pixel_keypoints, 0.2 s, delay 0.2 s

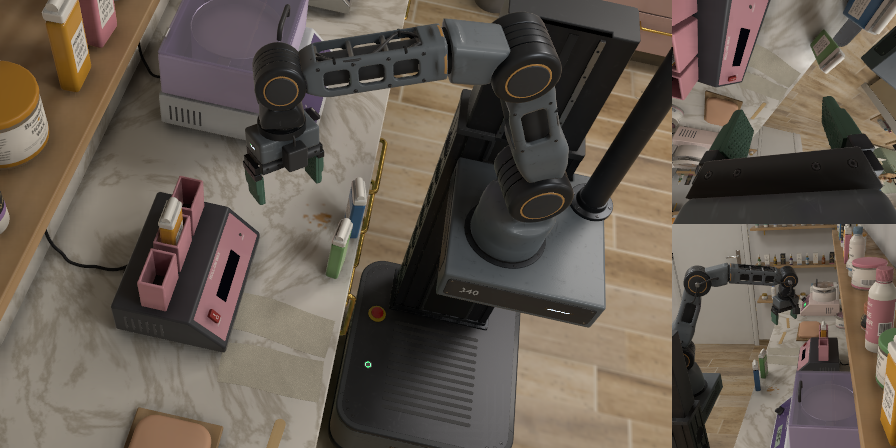R -77 -66 1186, 0 71 70, 86 -36 36, 86. Camera 2097, 12 -56 -82

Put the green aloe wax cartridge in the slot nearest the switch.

R484375507451474516503425521
